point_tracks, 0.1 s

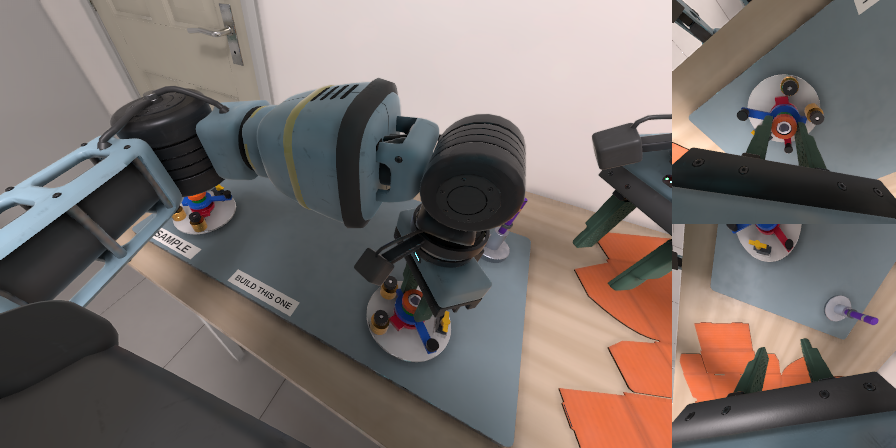R 300 38 302, 0 68 74, -9 -73 67, 46. L 109 101 367, 0 68 73, -24 -71 66, 32. Base. Head 22 47. Camera 412, 0 -68 -73
0: (718.1, 167.6, 0.213)
1: (630.1, 283.4, 0.279)
2: (584.5, 234.3, 0.324)
10: (440.4, 241.9, 0.280)
11: (407.4, 281.5, 0.385)
12: (424.0, 316.0, 0.350)
base: (0.000, 0.000, 0.000)
head: (0.386, 0.821)

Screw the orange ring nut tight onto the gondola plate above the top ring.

0: (718.4, 167.7, 0.213)
1: (630.3, 283.5, 0.279)
2: (584.7, 234.4, 0.324)
10: (440.3, 241.1, 0.280)
11: (415.9, 284.0, 0.382)
12: (414.5, 311.4, 0.354)
head: (0.383, 0.821)
